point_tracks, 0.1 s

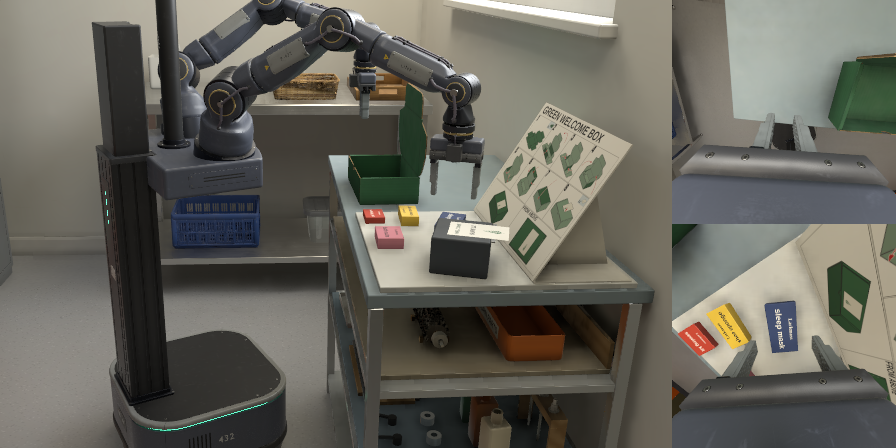R 262 -73 1567, -1 94 34, 95 12 -30, 79. L 82 -327 2080, -2 94 34, 11 34 -94, 26. Base. Camera 554, 2 -94 -34
0: (456.8, 136.9, 1.527)
1: (431.0, 187.6, 1.582)
2: (475.2, 192.4, 1.552)
10: (364.3, 70.8, 2.040)
11: (364.1, 113.6, 2.059)
12: (361.9, 110.6, 2.102)
base: (0.000, 0.000, 0.000)

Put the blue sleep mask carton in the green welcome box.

0: (456.3, 140.8, 1.531)
1: (430.5, 191.3, 1.586)
2: (474.6, 196.2, 1.556)
